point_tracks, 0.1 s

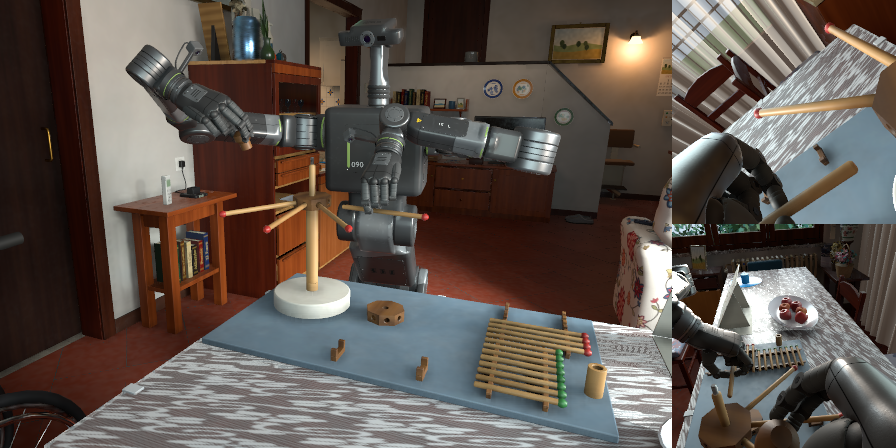R -203 -190 1015, 51 65 56, 67 11 -74, 30, tips 15 25 125, 24 69 125, 6 69 125, -10 43 56, -22 42 51. L 79 -18 1029, -1 98 19, 36 -17 92, 0, tips 18 -36 106, 19 -57 107, 7 -45 62, -10 -42 56, -22 -42 51. Base. Camera 476, 1 -97 -24
0: (201.5, 87.5, 0.948)
1: (233.4, 133.7, 1.033)
2: (245.5, 133.1, 0.997)
3: (0.015, 0.025, 0.125)
4: (0.024, 0.069, 0.125)
5: (0.006, 0.069, 0.125)
6: (-0.010, 0.043, 0.056)
7: (-0.022, 0.042, 0.051)
10: (373.2, 158.4, 1.006)
11: (373.3, 214.0, 1.038)
12: (370.6, 215.5, 1.019)
13: (0.018, -0.036, 0.106)
14: (0.019, -0.057, 0.107)
15: (0.007, -0.045, 0.062)
16: (-0.010, -0.042, 0.056)
17: (-0.022, -0.042, 0.051)
base: (0.000, 0.000, 0.000)

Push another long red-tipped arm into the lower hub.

0: (201.5, 87.4, 0.948)
1: (235.0, 133.6, 1.028)
2: (243.6, 133.1, 1.002)
3: (0.015, 0.037, 0.122)
4: (0.022, 0.064, 0.123)
5: (0.006, 0.063, 0.123)
10: (362.8, 154.1, 1.007)
11: (364.3, 209.0, 1.044)
12: (361.6, 210.9, 1.026)
13: (0.018, -0.041, 0.103)
14: (0.020, -0.052, 0.105)
17: (-0.021, -0.041, 0.052)
